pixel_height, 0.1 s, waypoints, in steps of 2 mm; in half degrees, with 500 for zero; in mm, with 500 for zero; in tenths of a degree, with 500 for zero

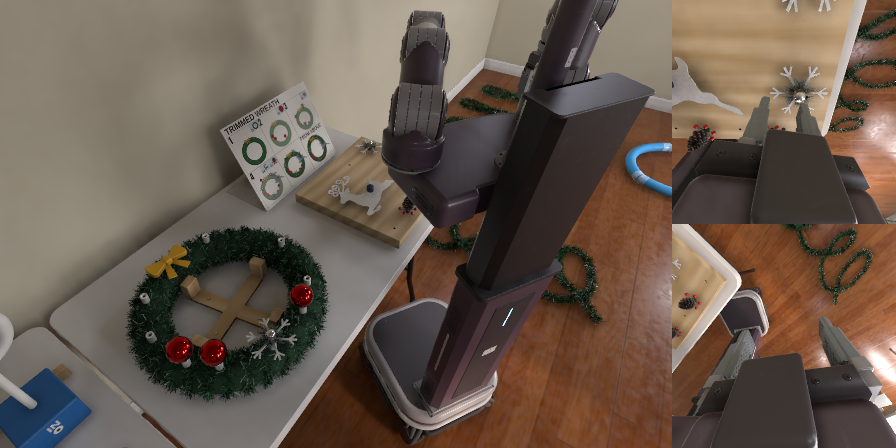R 640 587 1222, 0 100 0, 92 0 40, 94. L 250 779 1206, -1 100 -2, 71 2 71, 40. Base. Camera 1652, 0 70 72, 100 0 0

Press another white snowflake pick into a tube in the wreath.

R533090533 L409142435501498499500 B500500500
